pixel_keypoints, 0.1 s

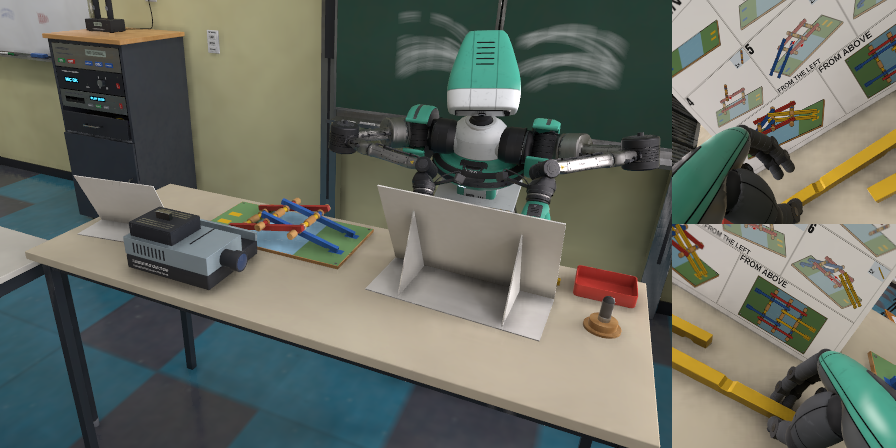R 256 57 1573, 14 93 33, -45 36 -82, 12, tips 15 31 125, 24 58 126, 7 59 125, -10 40 66, -22 39 60. L 478 77 1422, -1 90 43, 41 -38 83, 28, tips 15 -25 124, 24 -68 125, 6 -68 125, -10 -40 66, -22 -39 60. Base. Camera 715, 2 -91 -42

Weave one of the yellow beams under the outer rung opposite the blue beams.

R584463497590520494587525500t502517494i498495497m499494497r500500497l501501498 L690479500684537500681549500t500500500m500500500r500500500l500500500 B500500500
